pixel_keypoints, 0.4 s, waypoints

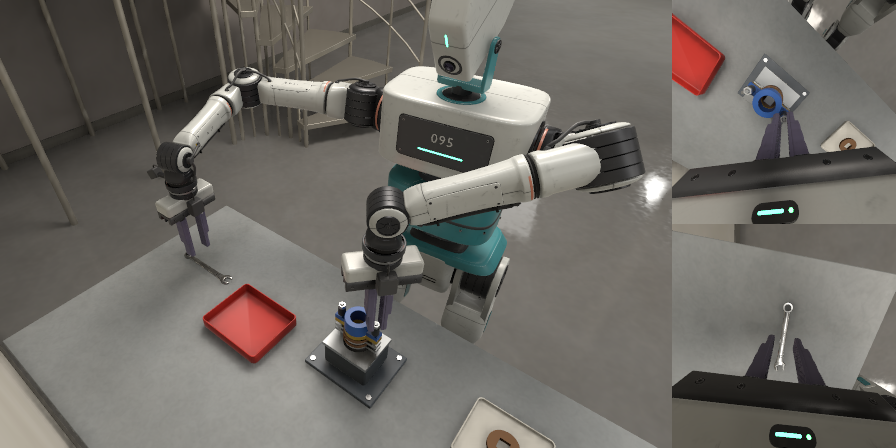R -353 56 1114, -1 78 63, 61 -50 62, 35. L 75 182 813, 0 77 63, 99 -10 13, 12. Base. Camera 1671, 1 -78 -63

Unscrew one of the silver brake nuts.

R352475500 L542577499546633514532657484 B500500500
